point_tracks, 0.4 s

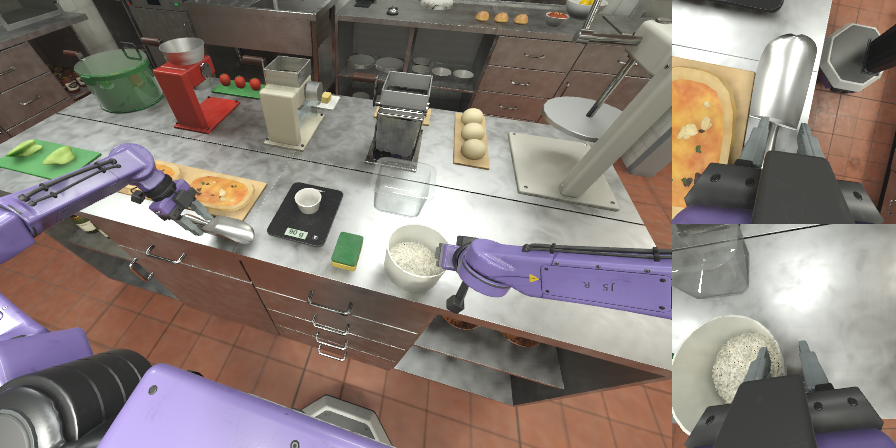R 269 73 634, 12 2 99, 98 16 -13, 42. L -364 0 732, 37 62 69, -27 79 -55, 42. Camera 612, 0 -62 -78
0: (468.0, 259.6, 0.515)
1: (435.9, 251.6, 0.638)
2: (463.0, 256.1, 0.631)
10: (165.4, 192.3, 0.649)
11: (194.5, 232.3, 0.715)
12: (207.0, 214.4, 0.749)

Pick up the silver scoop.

0: (467.3, 258.4, 0.515)
1: (435.4, 250.8, 0.638)
2: (462.5, 255.2, 0.630)
10: (165.6, 192.0, 0.651)
11: (194.2, 232.3, 0.716)
12: (206.9, 214.7, 0.751)
